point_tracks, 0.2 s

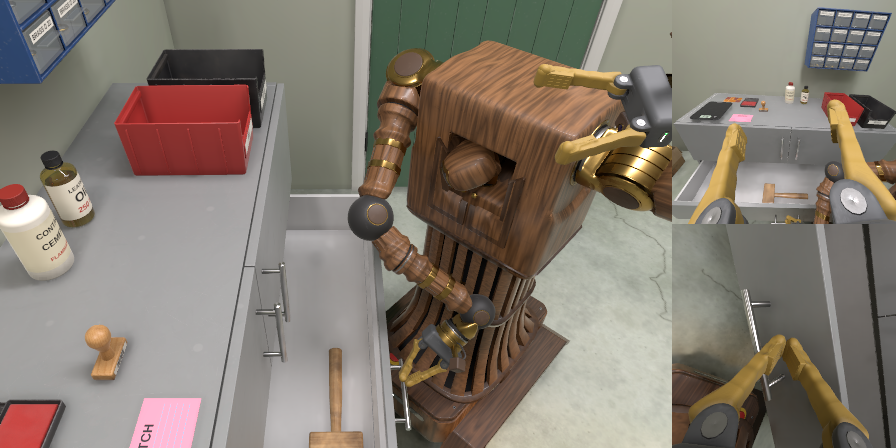R 153 332 1099, -68 71 18, -73 -68 -6, 0. L 254 -129 585, -100 5 6, -2 -87 49, 100. Camera 1429, 0 -73 -68
0: (445.8, 339.2, 1.077)
1: (409.3, 379.5, 1.099)
2: (402.6, 373.4, 1.098)
10: (663.5, 104.6, 0.578)
11: (544.4, 73.3, 0.614)
12: (568.4, 153.5, 0.556)

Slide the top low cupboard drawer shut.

0: (429.2, 340.9, 1.083)
1: (393.6, 381.4, 1.105)
2: (386.9, 375.3, 1.104)
10: (663.5, 105.1, 0.578)
11: (544.4, 73.6, 0.614)
12: (568.3, 153.9, 0.556)
